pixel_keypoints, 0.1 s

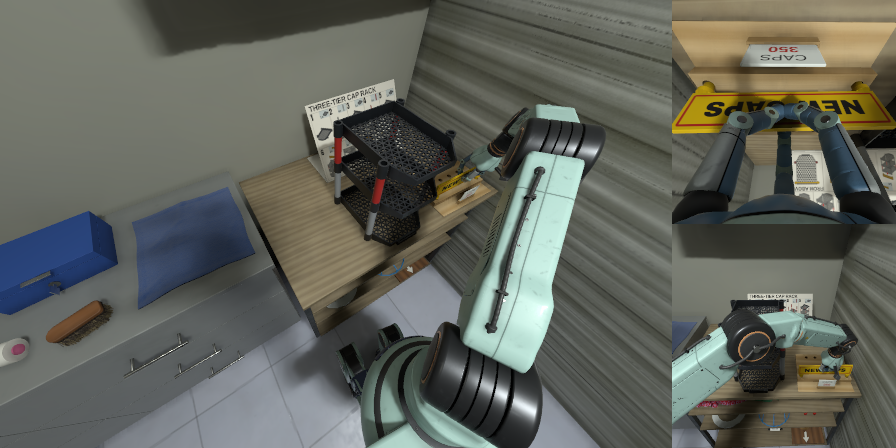R 493 -182 859, -13 37 92, -99 -6 -12, 4, tips 0 -6 146, 6 3 146, -14 9 148. Base. Camera 691, 0 -57 -82

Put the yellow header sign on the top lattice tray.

R654390478630421480628422481t500513492i484492489m519488488
